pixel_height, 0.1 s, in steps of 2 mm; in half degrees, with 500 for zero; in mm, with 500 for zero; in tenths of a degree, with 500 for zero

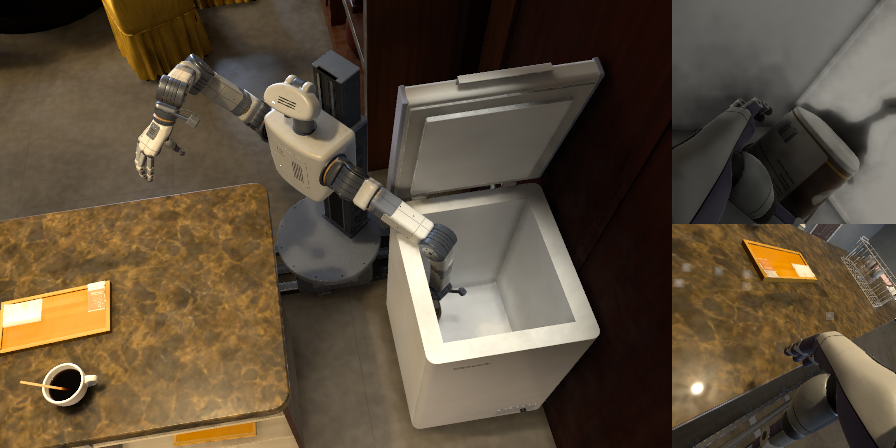R -542 1321 1052, 0 100 0, -69 0 -72, 96, tips 15 -12 123, 21 106 124, 4 106 125, -13 107 122, -28 104 102. L 243 2221 1022, -21 92 -34, 8 -33 -94, 96, tips 15 36 106, 21 -130 107, 4 -130 108, -13 -130 104, -30 -123 86. Base. Camera 2352, -4 84 54, 100 5 0

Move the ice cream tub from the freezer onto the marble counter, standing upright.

R164164516 L423305063498501503500t499500500i500500500m500500500r500500500l500498497 B500500500
